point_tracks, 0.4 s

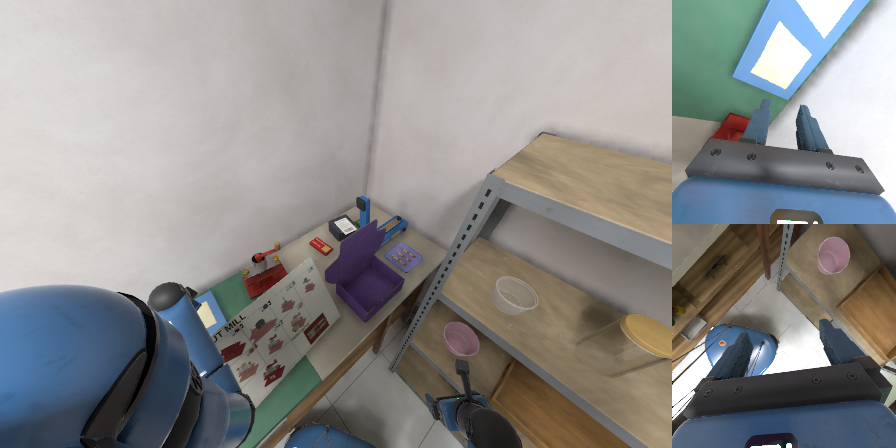R 294 452 581, 13 41 90, 98 -18 -6, 94. L -496 278 754, -32 42 85, -85 -53 -6, 38. Base. Camera 1764, 0 -74 -68
0: (467.0, 413.8, 0.473)
1: (426.4, 400.4, 0.584)
2: (470.8, 394.3, 0.578)
10: (178.0, 301.3, 0.652)
11: (180.2, 301.2, 0.753)
12: (195.3, 309.9, 0.756)
base: (0.000, 0.000, 0.000)

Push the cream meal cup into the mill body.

0: (466.4, 415.1, 0.470)
1: (425.8, 401.3, 0.582)
2: (470.4, 395.1, 0.575)
10: (176.6, 301.9, 0.651)
11: (179.1, 301.6, 0.751)
12: (194.2, 310.3, 0.754)
base: (-0.052, 0.027, -0.026)
